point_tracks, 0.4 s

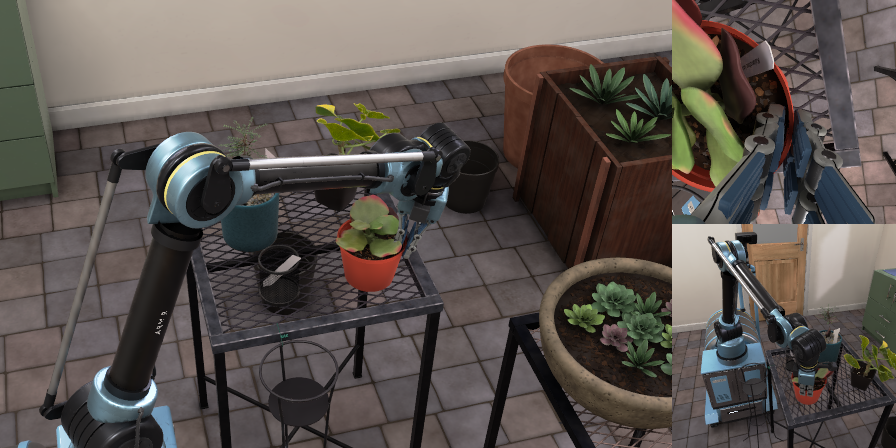R 139 39 1928, -23 70 68, 95 30 2, 8. Camera 2165, 3 -75 -66
0: (420.8, 199.8, 1.847)
1: (396.9, 240.0, 1.928)
2: (410.0, 244.1, 1.928)

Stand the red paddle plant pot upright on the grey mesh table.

0: (421.8, 201.5, 1.851)
1: (394.3, 240.7, 1.932)
2: (414.5, 247.3, 1.932)
